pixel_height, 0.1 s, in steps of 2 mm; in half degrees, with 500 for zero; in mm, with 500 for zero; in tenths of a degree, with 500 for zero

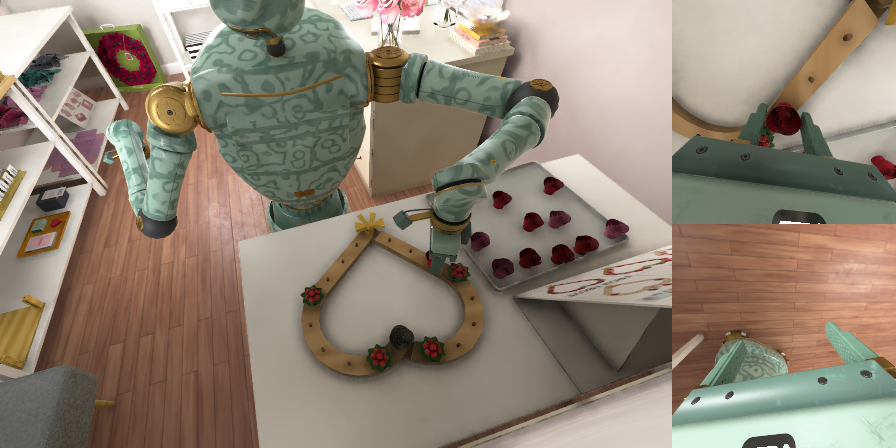R -658 700 808, -9 98 16, -50 -18 85, 110. L 177 578 374, 0 100 1, 21 -1 98, 46. Base. Camera 1398, -5 77 64, 100 6 0

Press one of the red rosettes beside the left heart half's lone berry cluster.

R157179349500500500500 L433258406501500500488 B500500500
